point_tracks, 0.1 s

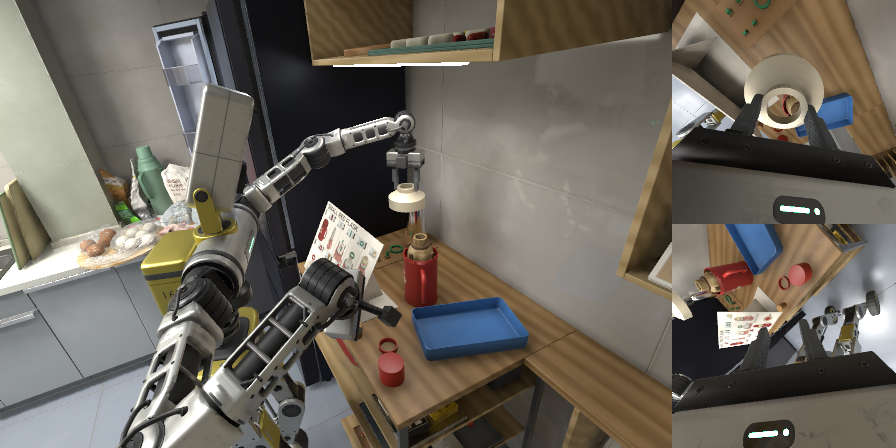R 42 178 661, 26 44 86, -16 90 -41, 42. L 232 -124 1130, 12 88 45, 87 13 -47, 57. Base. Camera 1630, -12 -88 -46
0: (341.4, 299.5, 0.558)
1: (358.7, 299.2, 0.673)
2: (354.4, 331.3, 0.648)
10: (404.3, 149.8, 1.076)
11: (416.8, 186.2, 1.112)
12: (394.2, 184.5, 1.148)
base: (0.000, 0.000, 0.000)

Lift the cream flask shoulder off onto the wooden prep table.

0: (341.2, 300.3, 0.556)
1: (358.6, 299.7, 0.672)
2: (354.2, 331.9, 0.647)
10: (404.6, 149.6, 1.073)
11: (415.6, 186.1, 1.111)
12: (395.8, 184.5, 1.143)
base: (0.000, 0.000, -0.076)
